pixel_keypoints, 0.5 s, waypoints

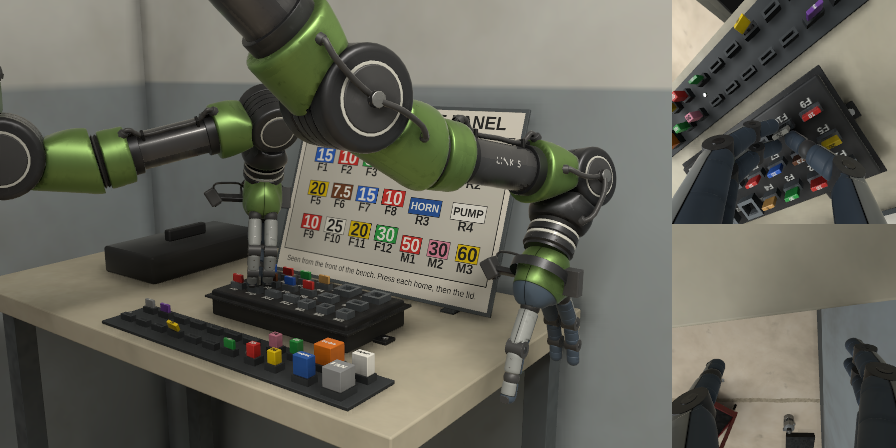R 244 176 904, 1 98 22, 66 -17 73, 126, tips 0 -75 146, 12 74 147, -12 74 147. L -113 76 1106, -4 100 0, -17 0 99, 4, tips 0 9 144, 12 -14 147, -12 -9 145. Base. Camera 376, -1 -98 -22

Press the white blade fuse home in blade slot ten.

R705573500 L426450499422570502424571496t500504502i500501500m500495502 B500500500
